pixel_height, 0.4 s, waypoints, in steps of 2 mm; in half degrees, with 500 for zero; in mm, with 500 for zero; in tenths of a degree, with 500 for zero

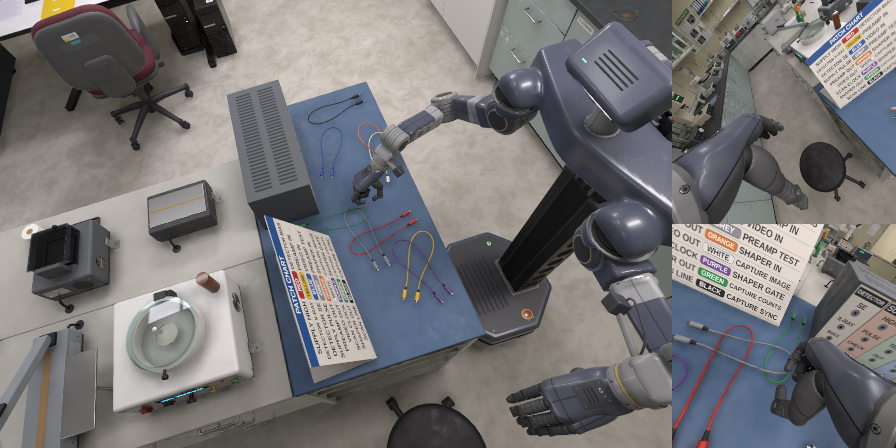R -23 1080 636, 7 97 -25, -96 0 -28, 12, tips 18 28 107, 17 66 108, 6 43 75, -10 40 66, -21 39 60. L 270 734 36, 0 100 0, 96 0 27, 96, tips 15 12 123, 21 -106 124, 4 -106 125, -13 -107 122, -28 -104 102. Base. Camera 1994, -11 88 46, 99 12 0

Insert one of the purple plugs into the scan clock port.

R369211428500501500501t500500499i500500500m500500500r500499500l500500500 L546391630 B500500500
